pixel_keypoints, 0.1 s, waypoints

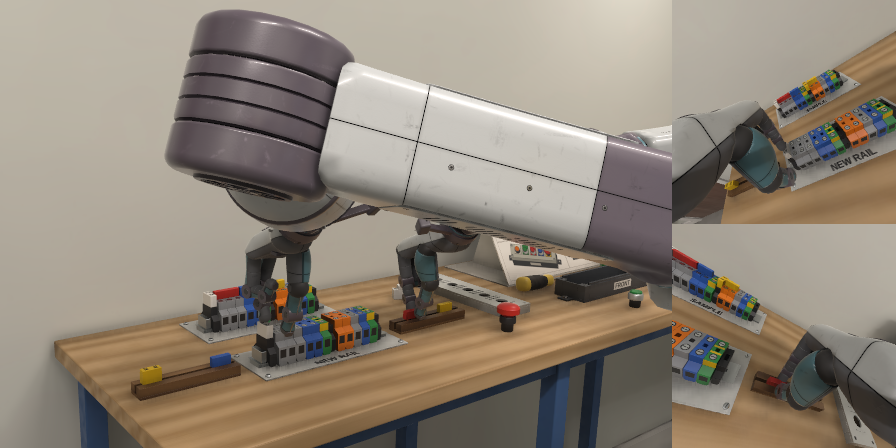R 141 144 1337, -6 96 27, -43 -27 86, 0, tips 21 43 152, 25 66 155, 9 55 79. L -90 137 1124, -5 97 24, 66 22 -72, 20, tips 21 -29 153, 22 -86 154, 8 -54 93. Camera 451, 2 -98 -20

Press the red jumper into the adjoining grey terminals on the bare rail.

R584524501581624500575618500t502516495i503482493m500500500 L441539505448662501430649504t500500500i501499501m500499500
